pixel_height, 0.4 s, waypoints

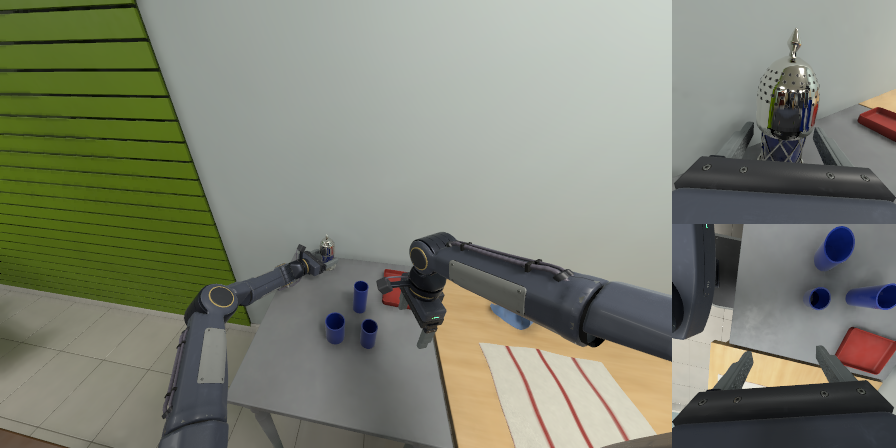R 184 499 316, 0 100 0, -18 0 98, 90. L -35 661 739, 71 18 68, 69 -1 -73, 85. Camera 718, 0 56 83, 100 0 0

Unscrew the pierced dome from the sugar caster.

R411322219500499500500 L327254057500500501490
